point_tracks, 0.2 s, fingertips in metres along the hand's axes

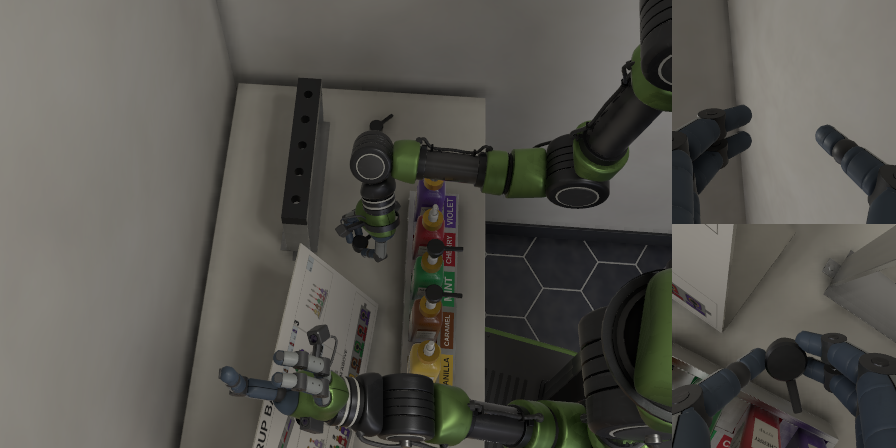R 48 37 1520, -23 43 87, -53 -81 26, 21, tips 0 -20 144, 12 17 146, -12 19 146. L -83 158 822, -48 -38 -79, -88 18 45, 50, tips 0 34 146, 12 -33 147, -12 -33 147. Base. Camera 1548, -1 -41 -91
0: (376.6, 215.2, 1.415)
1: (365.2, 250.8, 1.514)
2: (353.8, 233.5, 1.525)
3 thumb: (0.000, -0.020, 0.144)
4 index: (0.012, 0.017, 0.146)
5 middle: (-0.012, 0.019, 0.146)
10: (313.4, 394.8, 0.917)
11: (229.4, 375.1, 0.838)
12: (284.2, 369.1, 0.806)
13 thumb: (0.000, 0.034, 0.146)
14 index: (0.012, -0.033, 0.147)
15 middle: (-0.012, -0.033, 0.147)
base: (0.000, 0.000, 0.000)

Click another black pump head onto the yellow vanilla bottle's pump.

0: (380.5, 230.7, 1.354)
1: (368.1, 265.4, 1.454)
2: (361.7, 253.4, 1.463)
3 thumb: (0.000, 0.004, 0.133)
4 index: (0.012, -0.002, 0.138)
5 middle: (-0.012, -0.001, 0.137)
10: (313.0, 394.7, 0.917)
11: (228.8, 375.0, 0.838)
12: (283.9, 369.0, 0.807)
15 middle: (-0.012, -0.034, 0.147)
